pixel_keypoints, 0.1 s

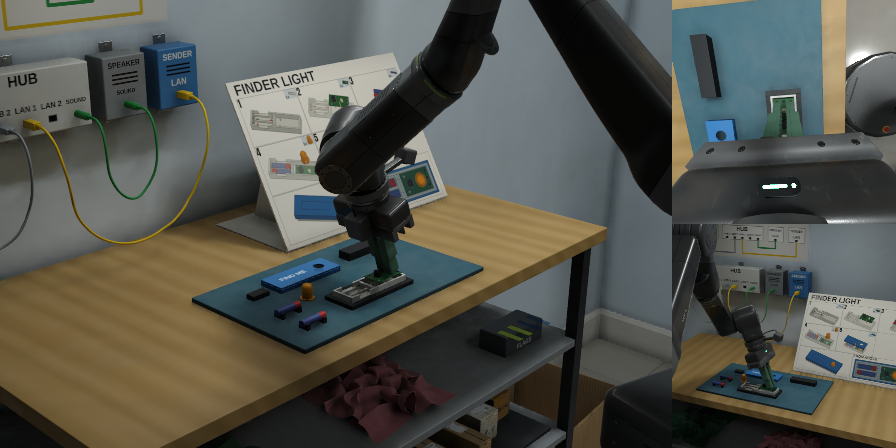R 77 60 1476, 25 79 56, 72 23 -65, 6. Camera 602, 0 -94 -34

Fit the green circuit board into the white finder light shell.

R532465501544557500555562502
